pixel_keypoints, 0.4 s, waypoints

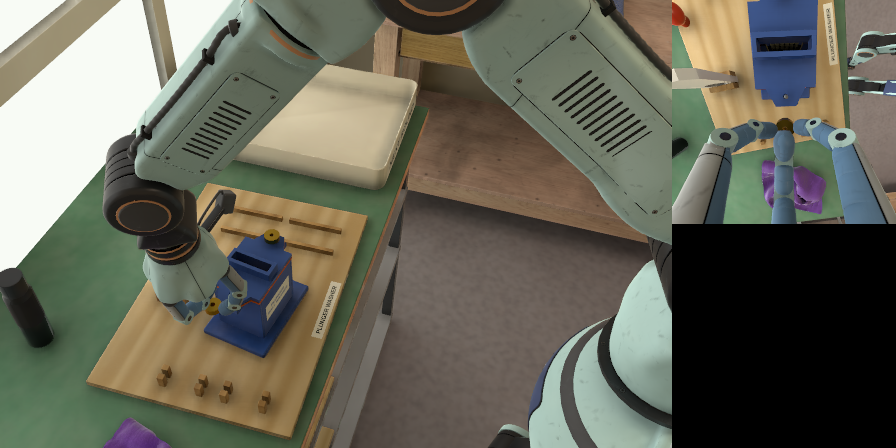R -162 105 838, 8 56 82, 54 67 -51, 21, tips 0 -17 144, 18 10 147, 15 -9 114. Base. Camera 814, 1 -69 -72

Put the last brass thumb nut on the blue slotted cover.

R377513501379584494398595513t500503499i496496498m500500500
